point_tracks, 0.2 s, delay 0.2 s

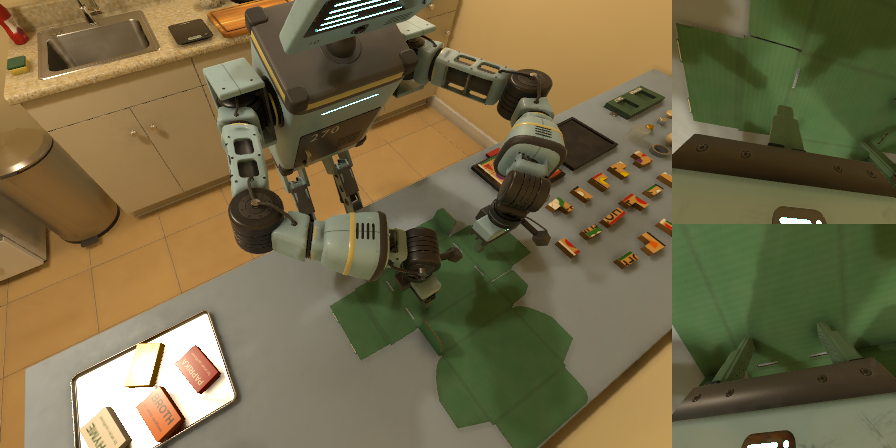R 187 157 750, 14 51 85, 49 71 -51, 89. L 362 58 768, -3 59 81, -86 39 -32, 0. Base. Camera 1584, -2 -57 -82
0: (415.2, 268.2, 0.648)
1: (398.0, 269.6, 0.777)
2: (425.1, 305.7, 0.722)
10: (501.0, 217.0, 0.671)
11: (475.7, 247.5, 0.765)
12: (481.4, 244.2, 0.771)
base: (0.000, 0.000, 0.000)

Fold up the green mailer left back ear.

0: (414.1, 270.2, 0.659)
1: (397.5, 270.9, 0.788)
2: (424.0, 306.9, 0.733)
10: (541.8, 231.9, 0.659)
11: (512.7, 260.4, 0.754)
12: (518.3, 256.8, 0.760)
